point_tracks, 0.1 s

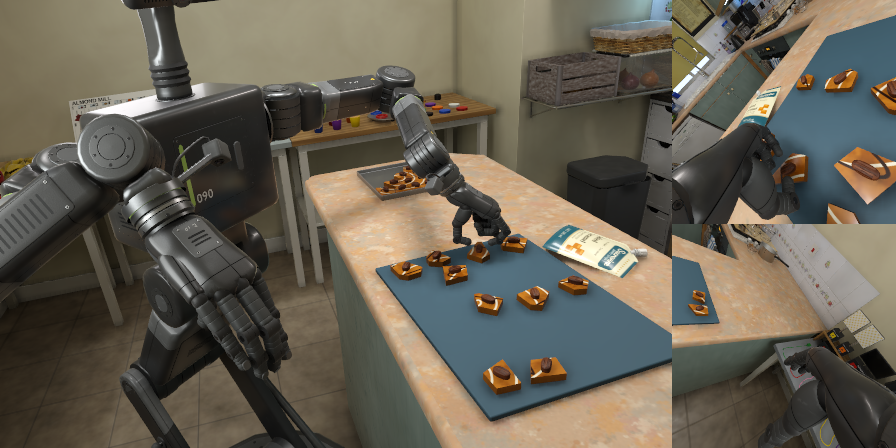R -104 119 547, 10 90 42, 79 18 -58, 96, tips 15 -12 123, 21 106 124, 4 106 125, -13 107 122, -28 104 102. L 298 46 1058, 10 90 42, -97 0 24, 18, tips 17 -24 107, 17 -70 108, 7 -43 74, -10 -40 66, -22 -39 60. Base. Camera 1458, -10 -90 -42
0: (216.4, 233.9, 0.496)
1: (204.2, 317.7, 0.581)
2: (277.8, 351.3, 0.513)
3: (0.015, -0.012, 0.123)
4: (0.021, 0.106, 0.124)
5: (0.004, 0.106, 0.125)
6: (-0.013, 0.107, 0.122)
7: (-0.028, 0.104, 0.102)
10: (479.3, 191.7, 1.007)
11: (468.8, 245.1, 1.062)
12: (487.8, 245.3, 1.053)
13: (0.017, -0.024, 0.107)
14: (0.017, -0.070, 0.108)
15: (0.007, -0.043, 0.074)
16: (-0.010, -0.040, 0.066)
17: (-0.022, -0.039, 0.060)
base: (0.000, 0.000, 0.000)

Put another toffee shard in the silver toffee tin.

0: (216.4, 234.0, 0.496)
1: (204.3, 317.8, 0.580)
2: (277.9, 351.5, 0.513)
10: (479.3, 192.9, 1.008)
11: (469.1, 246.1, 1.063)
12: (487.6, 246.3, 1.054)
13: (0.017, -0.025, 0.107)
14: (0.017, -0.069, 0.108)
16: (-0.010, -0.041, 0.065)
17: (-0.021, -0.039, 0.060)
